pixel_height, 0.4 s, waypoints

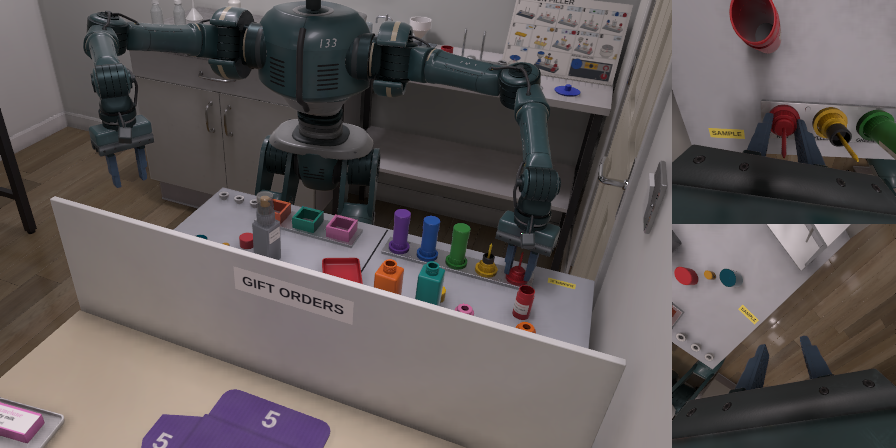R -414 624 1092, 0 100 0, -79 0 -61, 45. L 401 765 983, 1 100 0, -84 0 54, 31. Base. Camera 795, 1 56 83, 100 -3 0

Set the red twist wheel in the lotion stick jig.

R129176171 L517270029500500500514 B500500500
